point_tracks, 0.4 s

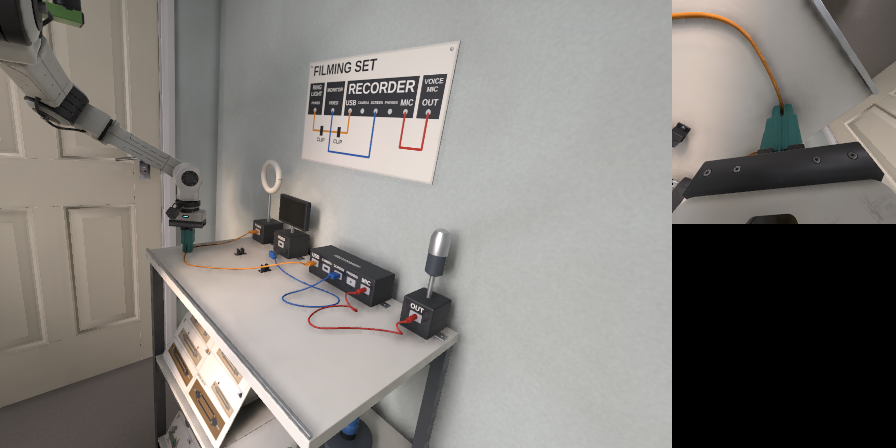R -465 75 985, -12 96 25, -98 -8 -17, 3. Base. Camera 383, 12 -96 -25
0: (187.1, 209.6, 0.956)
1: (190.9, 247.0, 0.987)
2: (183.1, 246.5, 0.983)
base: (0.000, 0.000, 0.000)

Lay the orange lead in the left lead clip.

0: (198.3, 203.0, 0.952)
1: (202.1, 240.6, 0.985)
2: (193.8, 240.4, 0.978)
